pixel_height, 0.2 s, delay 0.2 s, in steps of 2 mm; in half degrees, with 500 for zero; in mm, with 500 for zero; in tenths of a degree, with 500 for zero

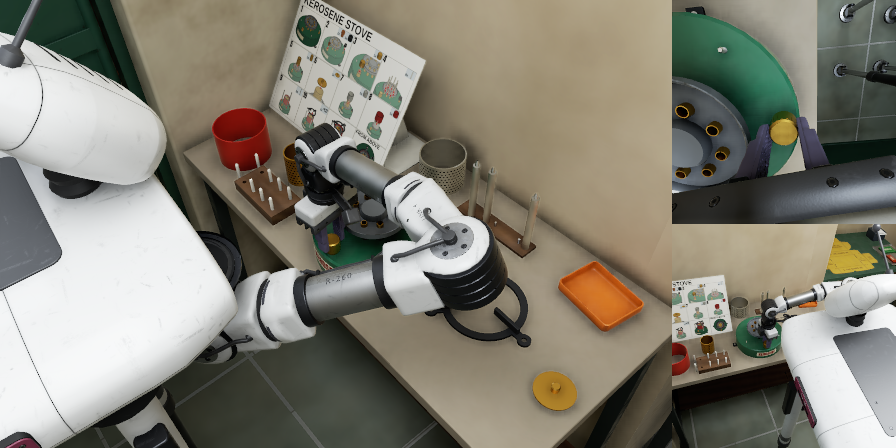R -78 879 781, 0 100 0, -70 0 -72, 30. Base. Camera 1773, -6 73 68, 100 8 0

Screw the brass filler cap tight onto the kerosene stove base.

R331238447500492500515 B500500500
